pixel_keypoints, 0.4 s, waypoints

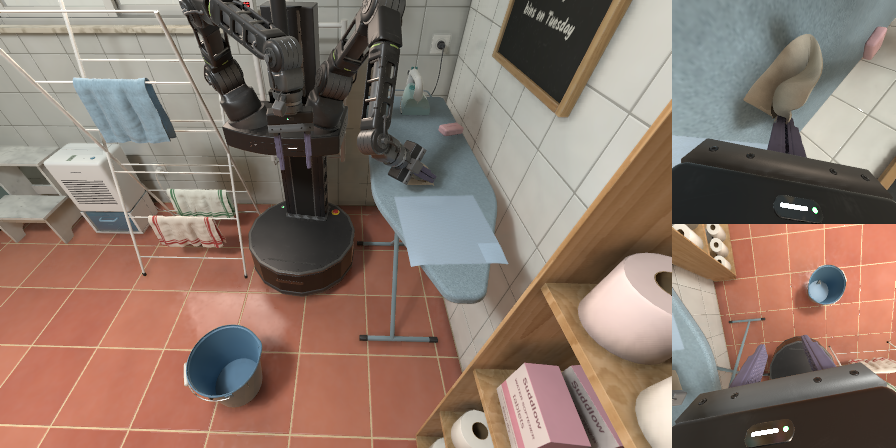R -110 -165 829, 2 78 62, -99 8 -7, 60. L 292 -145 947, 75 26 61, 47 -86 -20, 2. Camera 1467, -1 -71 -70

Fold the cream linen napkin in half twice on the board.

R454343500 L569409503595423501590438504
